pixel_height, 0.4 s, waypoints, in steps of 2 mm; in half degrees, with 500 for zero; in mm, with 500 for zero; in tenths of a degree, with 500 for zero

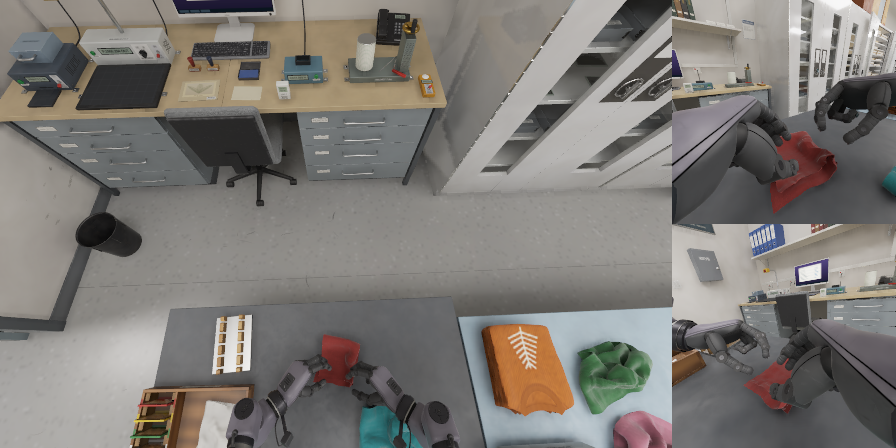R 51 871 -111, -75 65 -5, -24 -21 95, 29, tips 15 25 124, 22 69 125, 5 69 125, -11 40 66, -27 38 60. L -34 888 -90, 69 72 8, -26 34 -90, 29, tips 15 -24 124, 22 -69 125, 5 -69 125, -11 -40 66, -27 -38 60. Base. Camera 1753, 0 91 41, 100 0 0

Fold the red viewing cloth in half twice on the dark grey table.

R353379441501501500501t500500500i500501500m500500500r500500500l500500499 L323374431497499499499t500500500i500500500m500500500r500500500l500500500 B500500500
